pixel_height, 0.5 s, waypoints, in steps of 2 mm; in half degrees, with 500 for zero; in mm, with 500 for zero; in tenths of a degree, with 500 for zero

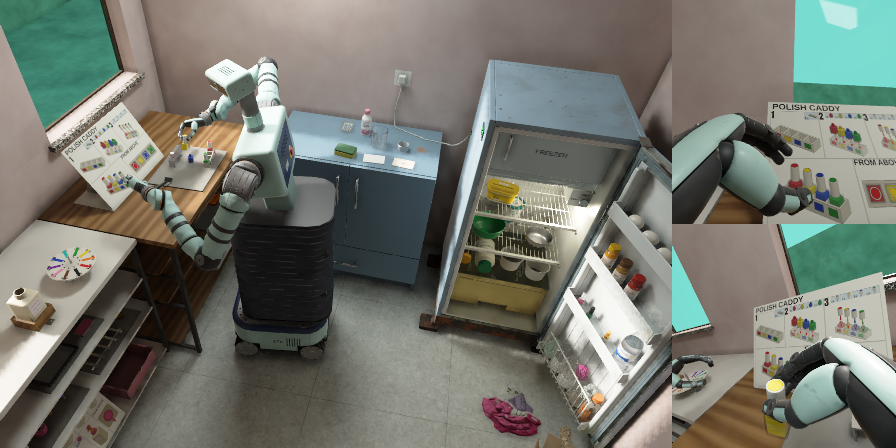R -607 1158 1808, -16 42 -89, -99 -9 14, 12, tips 13 27 104, 19 51 105, 5 52 106. L -744 1196 1549, -34 45 83, 86 50 8, 37, tips 13 -14 104, 18 -64 105, 4 -64 105. Base. Camera 2125, 2 67 74, 100 -3 0

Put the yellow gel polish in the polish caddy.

R201128469524490490488t500514496i499495498m500492497 L136180465500500500501t500500500i500500500m500500500 B500500500
